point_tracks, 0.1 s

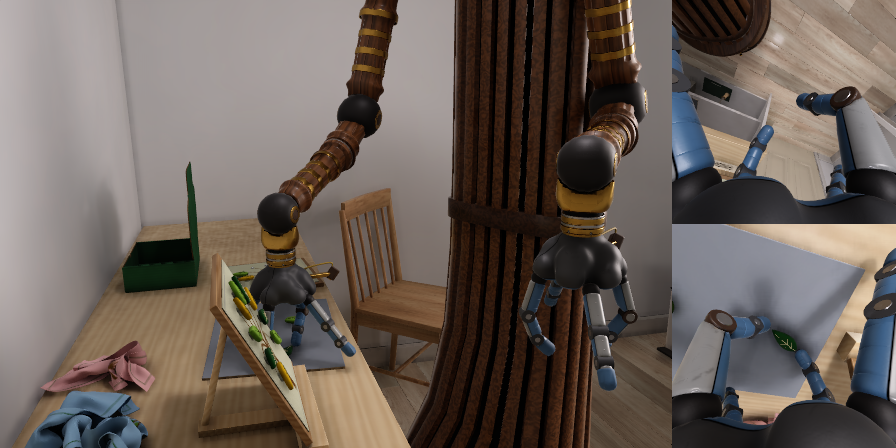R -103 254 1187, 4 97 23, -41 23 -88, 60, tips 0 -40 179, 143 0 160, 0 40 179, -143 0 160. L 370 187 892, 3 97 23, 99 -1 -11, 56, tips 0 38 179, 146 0 157, 0 -38 179, -146 0 158. Base. Camera 545, -3 -97 -23
0: (282.1, 290.8, 1.160)
1: (294.5, 337.8, 1.223)
2: (275.7, 353.8, 1.152)
3: (0.000, -0.040, 0.179)
4: (0.143, 0.000, 0.160)
5: (0.000, 0.040, 0.179)
6: (-0.143, 0.000, 0.160)
10: (578.1, 269.8, 0.864)
11: (598.4, 343.7, 0.888)
12: (547.8, 342.9, 0.896)
13: (0.000, 0.038, 0.179)
14: (0.146, 0.000, 0.157)
15: (0.000, -0.038, 0.179)
16: (-0.146, 0.000, 0.158)
base: (0.000, 0.000, 0.000)

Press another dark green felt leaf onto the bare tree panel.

0: (282.0, 290.9, 1.159)
1: (293.5, 338.7, 1.219)
2: (276.7, 353.0, 1.156)
3: (0.000, -0.035, 0.179)
4: (0.146, 0.000, 0.158)
5: (0.000, 0.035, 0.179)
6: (-0.146, 0.000, 0.157)
10: (578.0, 269.8, 0.864)
11: (598.3, 343.7, 0.888)
12: (548.0, 343.0, 0.896)
14: (0.146, 0.000, 0.158)
15: (0.000, -0.037, 0.179)
